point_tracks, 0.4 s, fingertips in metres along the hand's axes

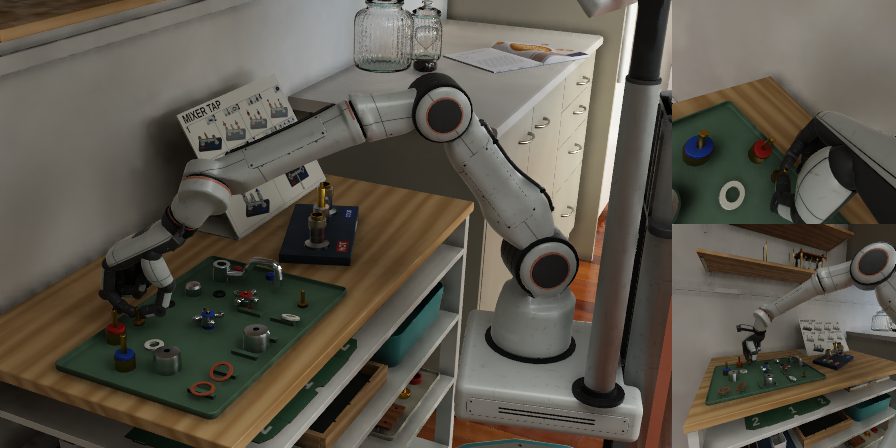R -356 168 1689, -1 92 40, -97 -10 20, 0, tips 24 52 154, 26 77 156, 9 61 100, -14 57 89, -30 56 80. Base. Camera 857, 1 -92 -40
0: (132.7, 256.0, 1.642)
1: (142.6, 316.8, 1.687)
2: (132.3, 315.4, 1.691)
3 thumb: (0.024, 0.052, 0.154)
4 index: (0.026, 0.077, 0.156)
5 middle: (0.009, 0.061, 0.100)
6 ring: (-0.014, 0.057, 0.089)
7 little: (-0.030, 0.056, 0.080)
base: (0.000, 0.000, 0.000)

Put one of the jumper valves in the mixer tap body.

0: (132.3, 250.8, 1.638)
1: (142.3, 311.9, 1.684)
2: (132.0, 310.5, 1.688)
3 thumb: (0.024, 0.055, 0.153)
4 index: (0.027, 0.074, 0.155)
5 middle: (0.009, 0.062, 0.093)
6 ring: (-0.014, 0.058, 0.084)
7 little: (-0.030, 0.058, 0.075)
